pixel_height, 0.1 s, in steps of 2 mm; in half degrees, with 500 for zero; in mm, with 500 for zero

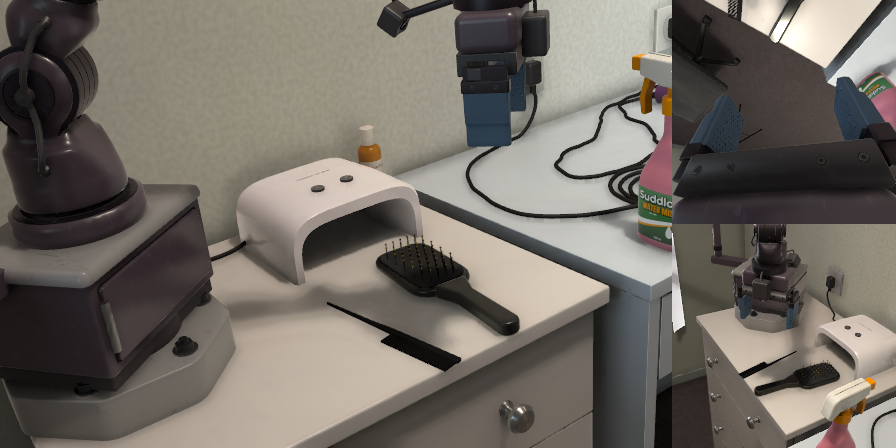R 126 227 730, 0 100 0, 33 0 94, 94. Camera 1216, -5 40 91, 99 13 0

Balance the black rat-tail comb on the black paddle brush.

R497114494500500500489
